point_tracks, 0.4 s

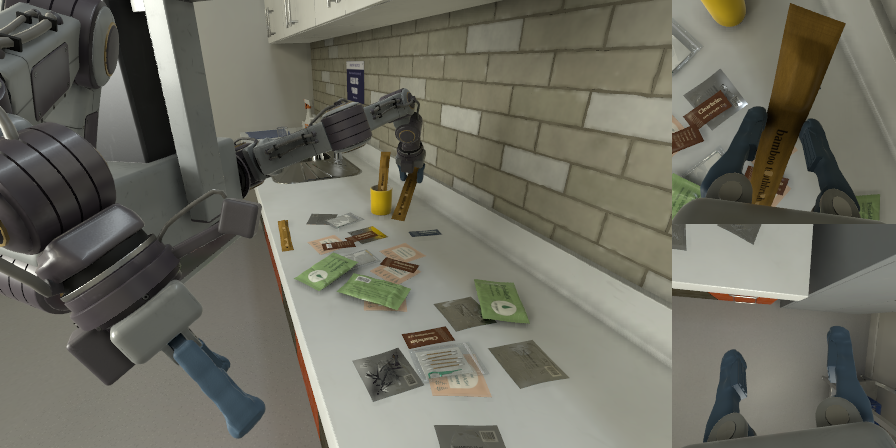R -82 120 267, 52 80 31, 52 0 -86, 72. L 217 -136 1036, 20 58 79, 91 18 -37, 31. Base. Camera 531, -4 -91 -42
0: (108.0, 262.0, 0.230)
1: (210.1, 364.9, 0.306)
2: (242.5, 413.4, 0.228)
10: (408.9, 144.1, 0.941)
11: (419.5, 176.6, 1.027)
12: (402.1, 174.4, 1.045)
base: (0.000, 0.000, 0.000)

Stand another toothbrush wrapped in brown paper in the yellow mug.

0: (108.4, 262.0, 0.230)
1: (210.2, 364.9, 0.306)
2: (242.7, 413.4, 0.228)
10: (392.8, 131.1, 1.012)
11: (403.9, 154.1, 1.114)
12: (388.9, 152.6, 1.129)
